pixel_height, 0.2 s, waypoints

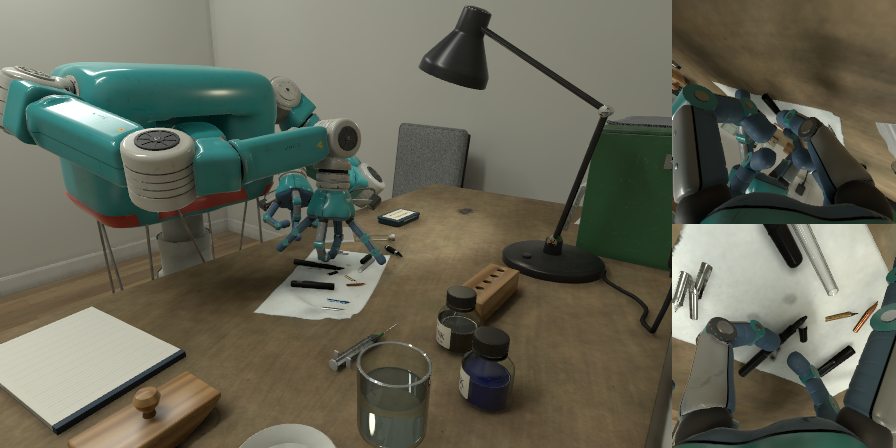R -15 297 711, -6 98 -18, -33 -19 -92, 14, tips 0 -14 111, 96 0 109, 0 14 111, -96 0 108. L -77 279 797, 11 70 -70, -12 71 69, 6, tips 0 0 123, 20 0 91, 0 -19 91, -19 0 91. Camera 315, 0 31 95, 100 1 0

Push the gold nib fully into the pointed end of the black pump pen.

R326260017500498501501t500500500i500500500m500500501r500500500 L297234037t500501500i500500500m500499500r500500500
